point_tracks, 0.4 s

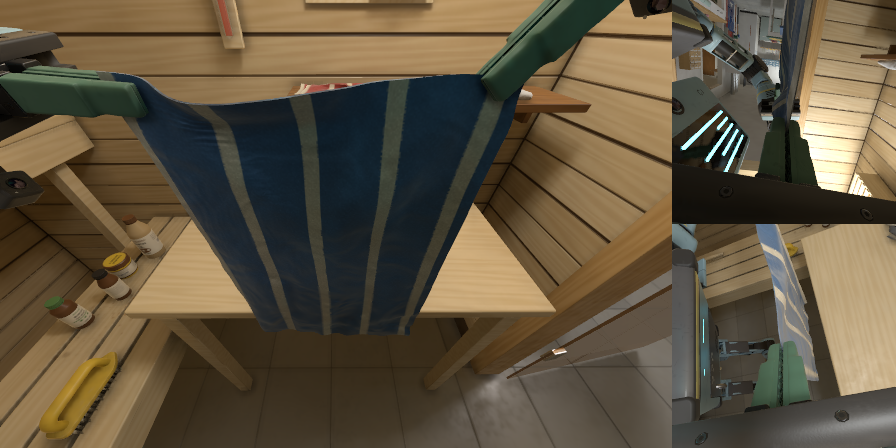R 113 -101 152, -65 63 43, -1 -57 82, 2. L -151 -92 161, 100 5 6, 0 -74 68, 2. Base. Head 0 42. Camera 1264, 0 -74 -67
0: (759.3, -171.0, 0.100)
1: (511.8, 74.5, 0.143)
2: (491.7, 73.8, 0.161)
10: (-58.7, 80.5, 0.154)
11: (134.3, 90.3, 0.169)
12: (115.1, 101.0, 0.154)
base: (0.000, 0.000, 0.000)
head: (-0.002, 0.732)

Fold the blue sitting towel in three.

0: (759.0, -170.8, 0.101)
1: (511.0, 74.4, 0.144)
2: (492.6, 73.8, 0.160)
10: (-58.5, 80.5, 0.154)
11: (133.5, 90.7, 0.168)
12: (116.0, 100.4, 0.155)
head: (-0.004, 0.732)
